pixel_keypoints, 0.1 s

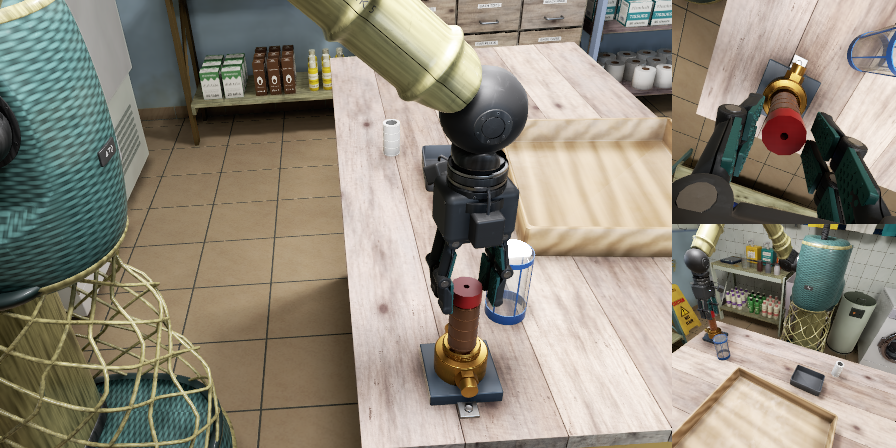R 158 76 743, 5 82 57, 98 -14 11, 49. Camera 1511, -5 -82 -57

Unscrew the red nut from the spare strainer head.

R636467501600586518657599482
